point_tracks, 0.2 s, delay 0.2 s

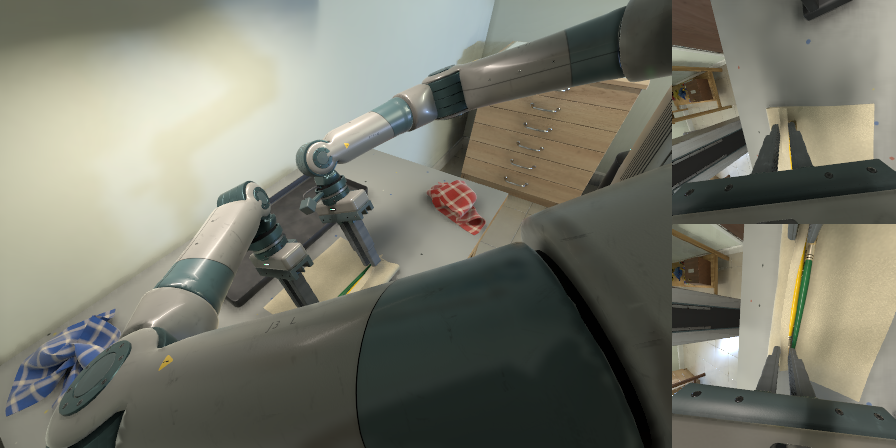R 79 81 740, 46 83 32, -63 6 77, 16. L -39 184 635, 46 83 31, -64 6 77, 16. Base. Camera 1378, -5 -74 -67
0: (345.7, 214.6, 0.702)
1: (375.0, 258.5, 0.726)
2: (363.9, 258.1, 0.754)
10: (284.4, 268.5, 0.597)
11: (310.0, 315.0, 0.649)
12: (320.9, 318.0, 0.621)
base: (0.000, 0.000, 0.000)

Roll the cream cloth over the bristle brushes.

0: (345.4, 213.6, 0.701)
1: (375.0, 257.7, 0.725)
2: (363.2, 257.2, 0.754)
10: (283.7, 267.3, 0.596)
11: (309.4, 313.9, 0.648)
12: (320.7, 316.9, 0.619)
